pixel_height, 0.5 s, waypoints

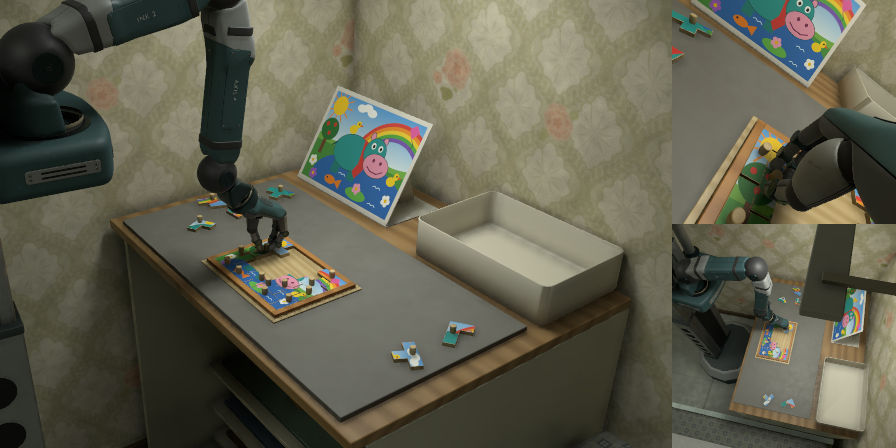R -134 809 1487, -5 99 10, 87 -1 50, 8, tips 15 35 125, 21 61 126, 4 55 125. Camera 850, 1 45 89, 100 -2 0

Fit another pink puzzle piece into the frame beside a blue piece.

R282245066497512498519t500491499i500507500m500513500
